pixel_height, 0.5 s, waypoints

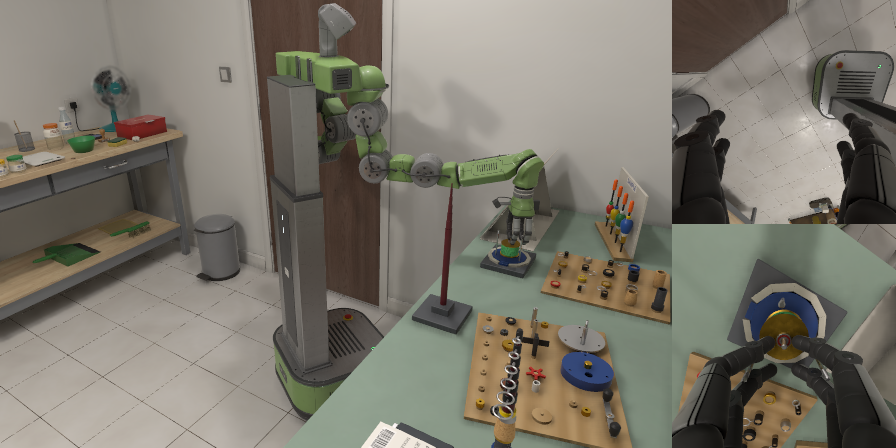R 573 727 1458, 0 100 0, 8 0 100, 18, tips 18 -17 147, 18 17 147, -18 16 147, -18 -16 147. L -218 719 2222, 0 100 0, 41 0 -91, 126, tips 18 74 147, 18 -74 147, -18 -74 147, -18 74 147. Base. Camera 820, -1 41 91, 100 3 0

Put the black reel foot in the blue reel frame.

R518226134500500500501t500499500i500501500m500502500r500498500 L293168101 B500500500
